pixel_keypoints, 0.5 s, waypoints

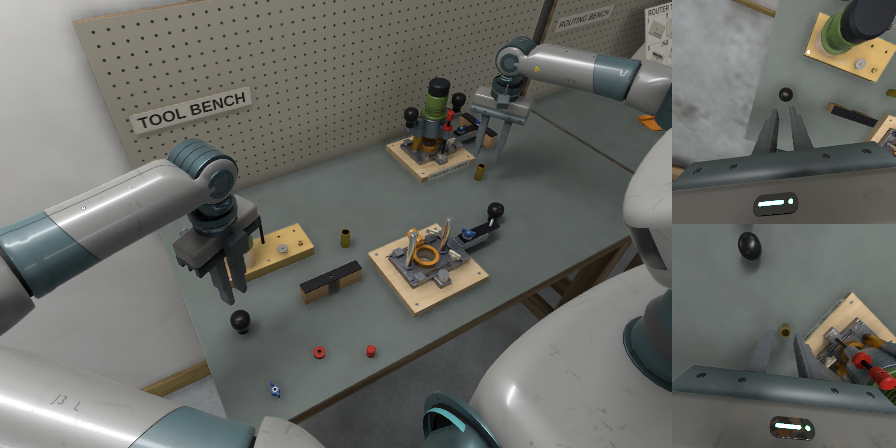R 390 -181 1129, -1 70 71, -86 -37 36, 37. L -176 114 747, -1 70 71, 56 -58 59, 20. Base. Camera 761, 0 -70 -71

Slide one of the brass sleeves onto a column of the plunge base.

R655358529653420528633410528 L385528500405586500389610500 B500500500
